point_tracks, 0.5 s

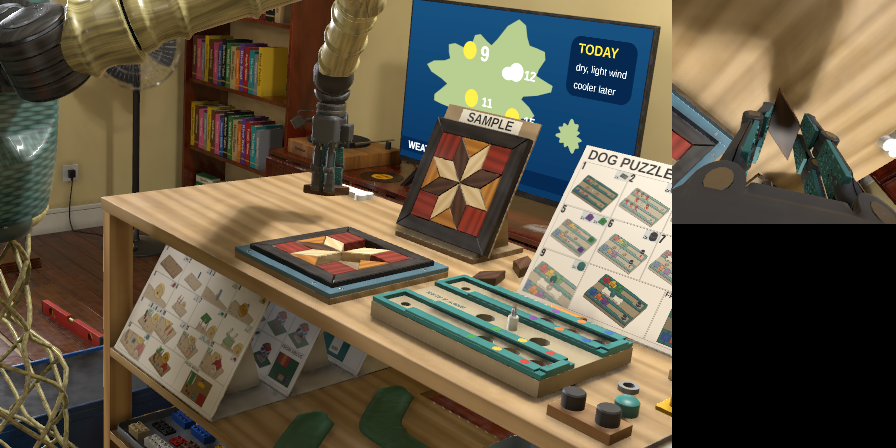R -20 -94 2068, -6 96 29, 35 -25 90, 37. Base. Camera 1486, 7 -96 -28
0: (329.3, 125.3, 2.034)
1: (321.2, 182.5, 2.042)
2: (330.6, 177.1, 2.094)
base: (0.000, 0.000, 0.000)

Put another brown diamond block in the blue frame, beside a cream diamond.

0: (343.9, 137.7, 1.917)
1: (337.6, 196.2, 1.942)
2: (342.7, 194.4, 1.958)
